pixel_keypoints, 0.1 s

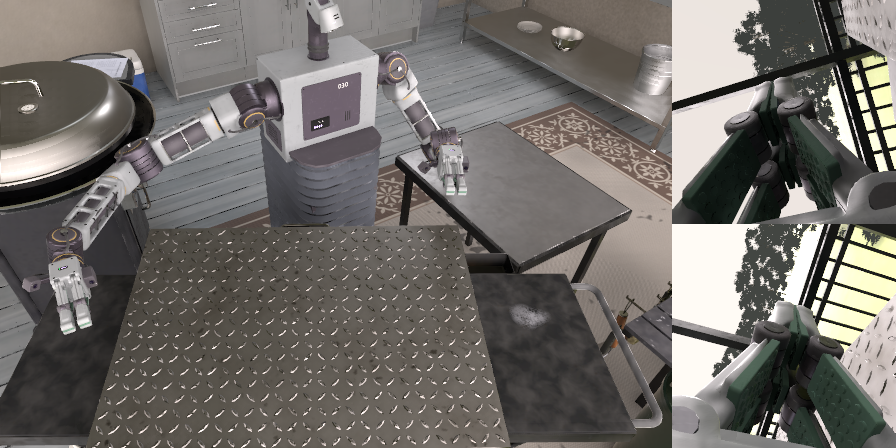R -511 192 1000, 44 60 -67, 1 74 67, 0. L 306 -91 1299, -4 65 -76, 1 76 65, 0. Camera 1928, 0 -73 -68

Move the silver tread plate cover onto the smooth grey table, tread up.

R235584502239642502243651502 L612408500617453502618440498
